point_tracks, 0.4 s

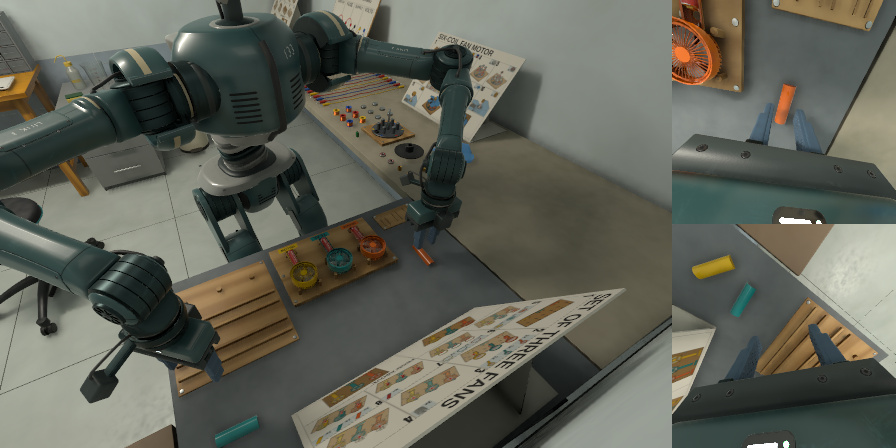R -221 222 495, 2 72 69, -97 -15 19, 67. L 211 40 756, 0 72 69, 91 -29 30, 29. Base. Camera 592, -2 -72 -69
0: (162.9, 327.3, 0.412)
1: (218.3, 372.3, 0.487)
2: (168.9, 359.1, 0.503)
10: (434.7, 201.0, 0.673)
11: (432.2, 236.7, 0.763)
12: (415.4, 243.0, 0.748)
base: (0.000, 0.000, 0.000)

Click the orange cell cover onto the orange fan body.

0: (163.0, 327.2, 0.412)
1: (218.3, 372.2, 0.487)
2: (168.9, 359.0, 0.503)
10: (435.4, 205.5, 0.679)
11: (433.2, 240.4, 0.769)
12: (416.3, 246.6, 0.755)
